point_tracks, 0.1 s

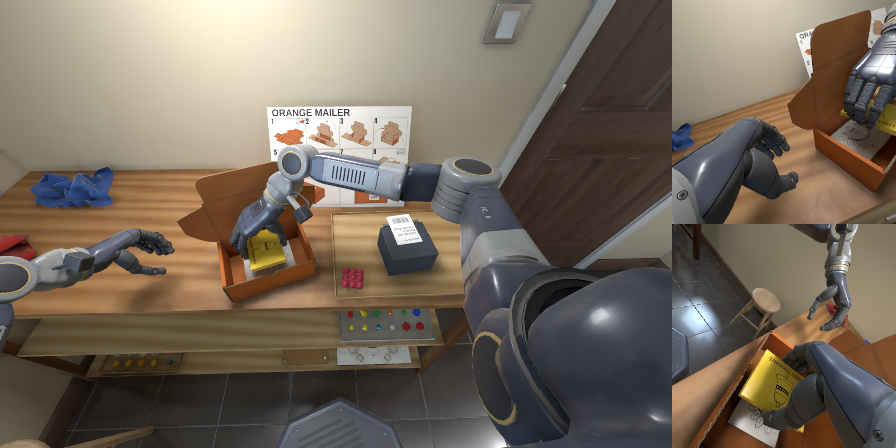R -171 56 628, -1 65 76, -93 28 -25, 75, tips 15 2 125, 21 92 126, 4 92 125, -12 92 122, -28 89 109. L -387 80 587, 40 46 79, 3 85 -52, 33, tips 15 -23 124, 21 -70 125, 4 -70 126, -12 -71 122, -27 -73 109. Base. Head -21 49. Camera 1413, 0 -66 -75
0: (251.9, 212.2, 0.537)
1: (283.0, 240.6, 0.640)
2: (243.5, 252.6, 0.616)
3: (0.015, 0.002, 0.125)
4: (0.021, 0.092, 0.126)
5: (0.004, 0.092, 0.125)
6: (-0.012, 0.092, 0.122)
7: (-0.028, 0.089, 0.109)
10: (103.5, 235.8, 0.492)
11: (158.7, 269.7, 0.573)
12: (166.0, 248.0, 0.601)
13: (0.015, -0.023, 0.124)
14: (0.021, -0.070, 0.125)
15: (0.004, -0.070, 0.126)
16: (-0.012, -0.071, 0.122)
17: (-0.027, -0.073, 0.109)
base: (0.000, 0.000, 0.000)
head: (-0.370, 0.851)

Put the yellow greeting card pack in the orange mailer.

0: (252.1, 213.2, 0.541)
1: (279.9, 242.2, 0.642)
2: (246.9, 252.1, 0.622)
3: (0.016, 0.020, 0.125)
4: (0.021, 0.084, 0.126)
5: (0.005, 0.085, 0.124)
6: (-0.013, 0.089, 0.121)
10: (103.5, 235.8, 0.492)
11: (158.7, 269.6, 0.573)
12: (166.0, 248.1, 0.600)
15: (0.004, -0.071, 0.126)
17: (-0.027, -0.072, 0.109)
